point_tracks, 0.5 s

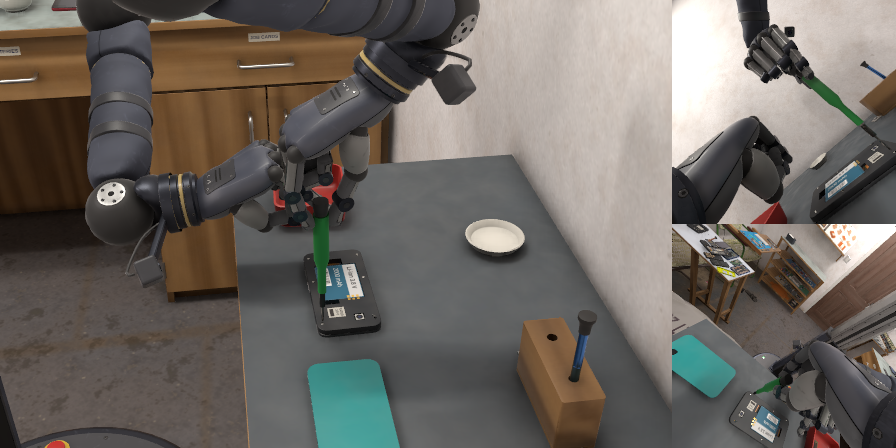R -12 -9 847, -2 82 57, -97 12 -21, 1, tips 15 37 124, 16 62 125, 7 45 63, -10 43 56, -22 42 51. L -15 -17 977, 85 29 44, -51 69 52, 0, tips 21 -44 81, 17 -48 124, 6 -44 74, -10 -40 66, -23 -38 60. Base. Camera 1489, -1 -83 -56
0: (323.6, 101.4, 0.779)
1: (333.0, 212.4, 0.849)
2: (311.8, 215.1, 0.845)
3: (0.015, 0.037, 0.124)
4: (0.016, 0.062, 0.125)
5: (0.007, 0.045, 0.063)
6: (-0.010, 0.043, 0.056)
7: (-0.022, 0.042, 0.051)
10: (223.9, 173.0, 0.925)
11: (317.1, 213.6, 0.982)
12: (326.1, 201.1, 0.972)
13: (0.021, -0.044, 0.081)
14: (0.017, -0.048, 0.124)
15: (0.006, -0.044, 0.074)
16: (-0.010, -0.040, 0.066)
17: (-0.023, -0.038, 0.060)
base: (0.000, 0.000, 0.000)

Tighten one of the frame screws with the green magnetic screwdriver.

0: (322.8, 103.9, 0.780)
1: (331.8, 214.7, 0.850)
2: (311.6, 217.2, 0.845)
3: (0.018, 0.056, 0.117)
4: (0.018, 0.044, 0.118)
6: (-0.010, 0.042, 0.056)
7: (-0.021, 0.041, 0.051)
10: (223.9, 172.9, 0.925)
11: (317.2, 213.5, 0.983)
12: (326.1, 201.0, 0.972)
14: (0.017, -0.048, 0.125)
15: (0.006, -0.044, 0.075)
